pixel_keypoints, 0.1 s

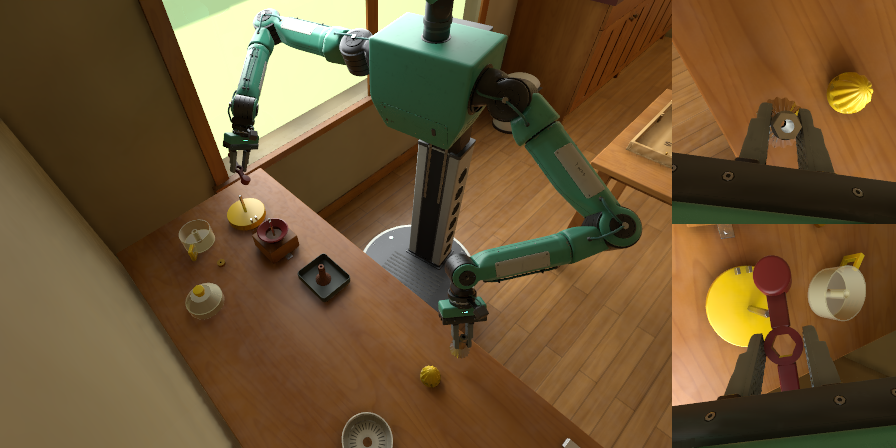R -337 -192 1399, -20 90 40, -71 15 -69, 34. L 333 312 1067, 10 94 32, -99 10 1, 22. Base. Camera 1126, -8 -65 -76

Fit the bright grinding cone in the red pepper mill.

R406365500407415497397416503 L623595467616658469629657468 B500500500
